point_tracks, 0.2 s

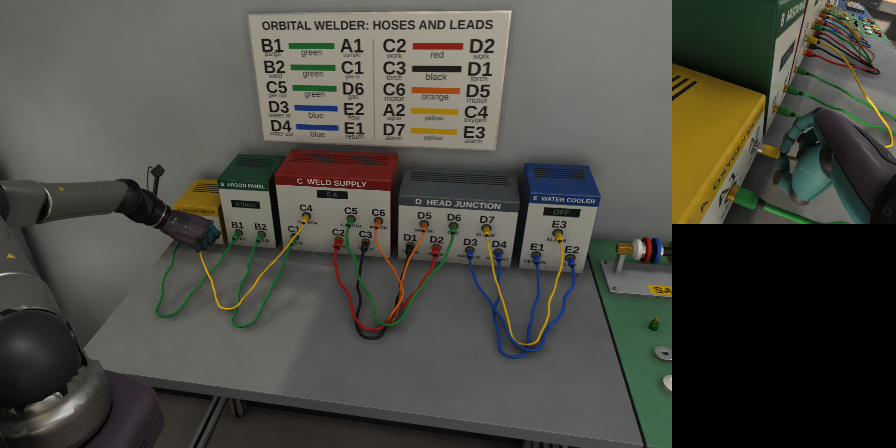R -321 45 1345, 14 54 83, 98 7 -20, 0, tips 17 37 107, 20 54 109, 7 45 63, -10 43 56, -22 42 51. Base. Camera 761, -5 -85 -53
0: (187.1, 214.6, 1.245)
1: (200.9, 241.1, 1.347)
2: (208.5, 241.7, 1.343)
3: (0.017, 0.037, 0.107)
4: (0.020, 0.054, 0.109)
5: (0.007, 0.045, 0.063)
6: (-0.010, 0.043, 0.056)
7: (-0.022, 0.042, 0.051)
base: (0.000, 0.000, 0.000)

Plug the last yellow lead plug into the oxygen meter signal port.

0: (186.9, 212.9, 1.248)
1: (200.6, 239.2, 1.350)
2: (208.1, 239.8, 1.346)
3: (0.019, 0.051, 0.098)
4: (0.022, 0.040, 0.100)
5: (0.007, 0.046, 0.063)
6: (-0.010, 0.043, 0.057)
